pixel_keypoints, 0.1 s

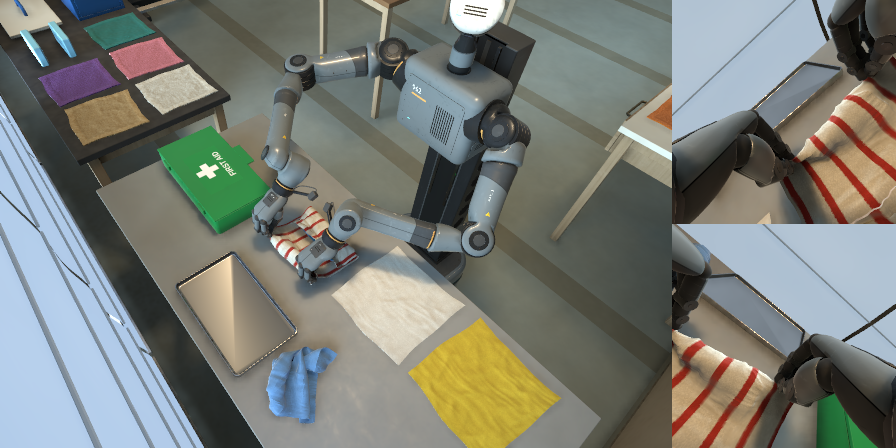R -198 21 1279, -8 64 76, -76 46 -46, 0, tips 17 49 120, 24 55 124, 6 54 125, -13 49 121. L -77 136 1216, -8 62 78, 82 -40 40, 0, tips 16 -38 124, 24 -51 125, 6 -50 124, -13 -48 121. Base. Camera 1106, 3 -60 -80

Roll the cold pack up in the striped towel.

R438457494442497494434502490t504521488i499483492m500490495r500500500 L479522494480558494471563491t505467484i498521490m500508496r499499500 B500500500
